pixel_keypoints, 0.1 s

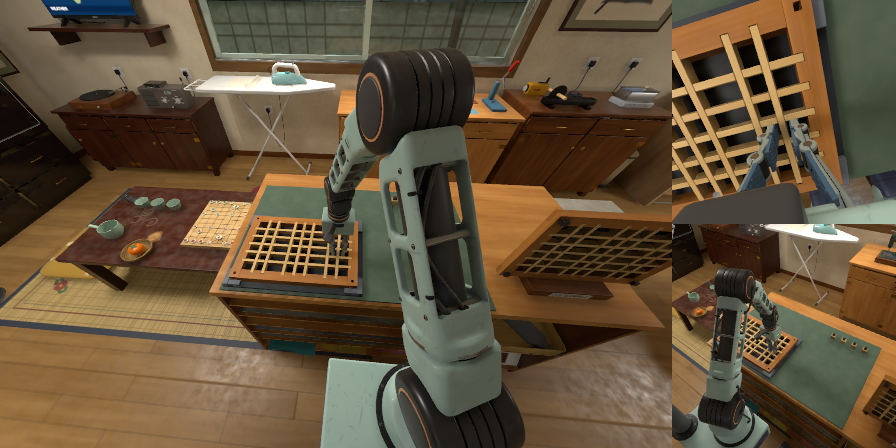R 7 94 784, 0 67 74, 100 6 -5, 20. Base. Head 5 48. Camera 695, 0 -67 -74

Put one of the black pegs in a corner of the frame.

R501502489495536491507537491 E500500
